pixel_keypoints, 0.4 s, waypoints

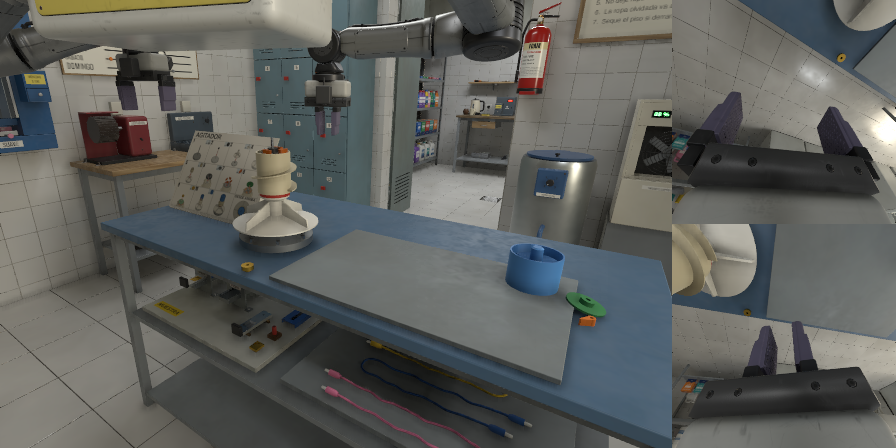R -18 -217 871, -1 94 33, 98 8 -20, 22. L -418 -266 847, 0 95 33, 96 10 -27, 94. Base. Camera 404, 1 -95 -33

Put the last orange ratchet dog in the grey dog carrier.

R551308434538396428557396446 L304233500334322500293321500 B500500500
